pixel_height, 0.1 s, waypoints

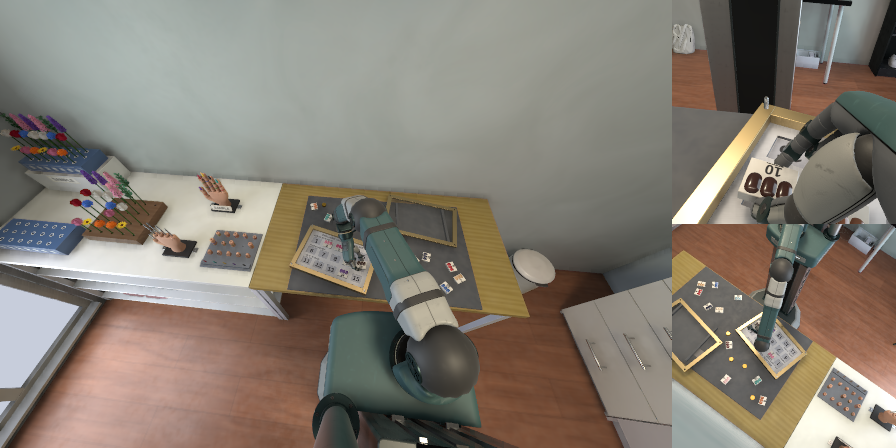R 106 921 412, 55 81 -21, -36 0 -93, 18, tips 15 24 125, 15 69 125, 7 45 63. Base. Camera 967, 0 83 56, 100 0 0

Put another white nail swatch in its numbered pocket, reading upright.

R359264043501500500485t500508499i501492499m500499501 B500500499
